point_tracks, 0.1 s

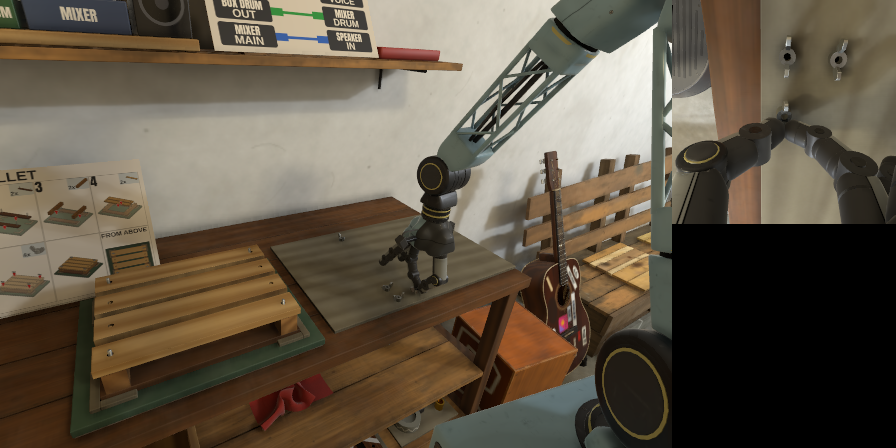R 205 142 877, -6 89 45, -50 -42 76, 0, tips 0 -11 175, 30 113 167, 0 9 177, -30 111 168. Base. Camera 546, 6 -89 -45
0: (429.0, 238.4, 0.823)
1: (422.9, 284.0, 0.870)
2: (417.3, 279.5, 0.885)
3: (0.000, -0.011, 0.175)
4: (0.030, 0.113, 0.167)
5: (0.000, 0.009, 0.177)
6: (-0.030, 0.111, 0.168)
base: (0.000, 0.000, 0.000)

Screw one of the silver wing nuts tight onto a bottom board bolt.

0: (427.4, 231.5, 0.812)
1: (421.5, 277.7, 0.860)
2: (415.7, 273.3, 0.875)
3: (0.000, 0.016, 0.158)
4: (0.030, 0.108, 0.170)
5: (0.000, -0.034, 0.147)
6: (-0.030, 0.109, 0.169)
